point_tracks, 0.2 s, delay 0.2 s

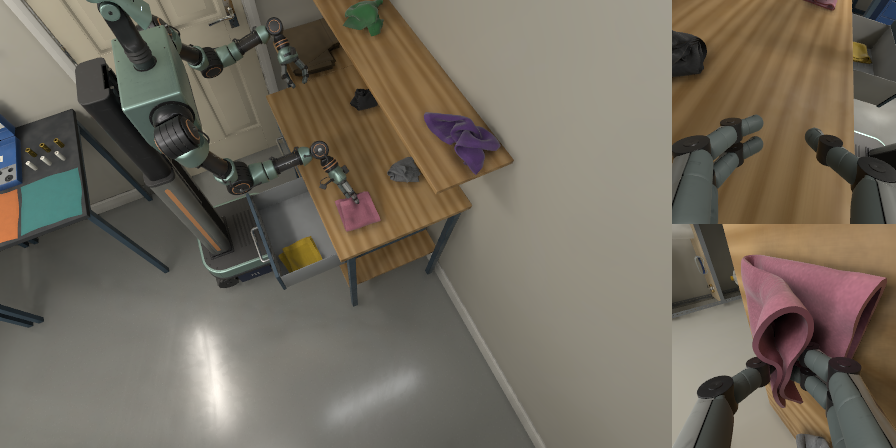R 74 -95 1496, 59 78 23, -17 -17 97, 0, tips 0 -11 147, 12 5 147, -12 4 146. L -164 -623 1693, 39 87 31, -82 48 -31, 39, tips 0 29 146, 12 -28 146, -12 -28 146. Base. Camera 2148, -6 -44 -90
0: (336.0, 173.6, 1.468)
1: (354.7, 198.8, 1.486)
2: (353.6, 198.2, 1.506)
3: (0.000, -0.011, 0.147)
4: (0.012, 0.005, 0.147)
5: (-0.012, 0.004, 0.146)
10: (285.8, 53.7, 1.656)
11: (291.8, 83.6, 1.684)
12: (303.3, 78.6, 1.703)
13: (0.000, 0.029, 0.146)
14: (0.012, -0.028, 0.146)
15: (-0.012, -0.028, 0.146)
base: (0.000, 0.000, 0.000)

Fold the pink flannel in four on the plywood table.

0: (335.3, 171.8, 1.469)
1: (353.8, 196.9, 1.490)
2: (352.7, 196.3, 1.510)
3: (0.000, 0.016, 0.132)
4: (0.012, -0.014, 0.137)
5: (-0.012, -0.013, 0.138)
10: (285.8, 53.7, 1.656)
11: (291.7, 83.6, 1.684)
12: (303.3, 78.6, 1.703)
13: (0.000, 0.029, 0.145)
